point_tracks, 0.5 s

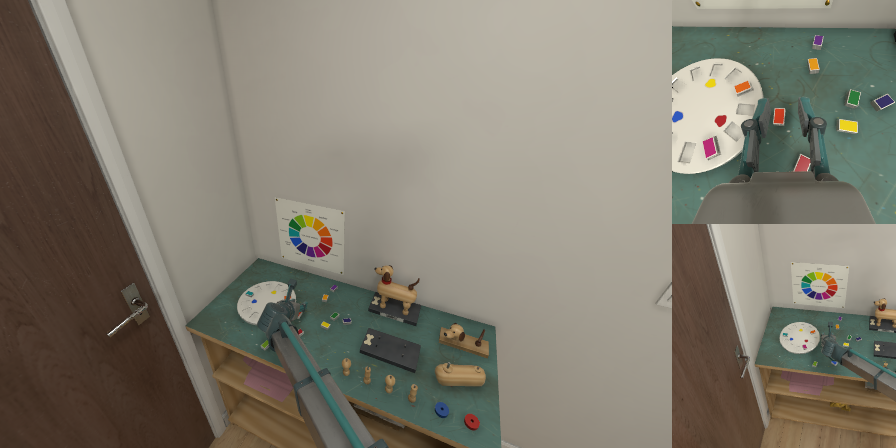R -140 299 1091, 21 8 97, 96 16 -23, 36. Base. Camera 894, 0 -86 -51
0: (285.2, 309.7, 0.975)
1: (290.4, 301.4, 1.098)
2: (304.5, 304.8, 1.085)
base: (0.000, 0.000, 0.000)

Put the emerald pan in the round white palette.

0: (310.6, 308.1, 1.002)
1: (324.1, 301.4, 1.117)
2: (335.5, 308.7, 1.087)
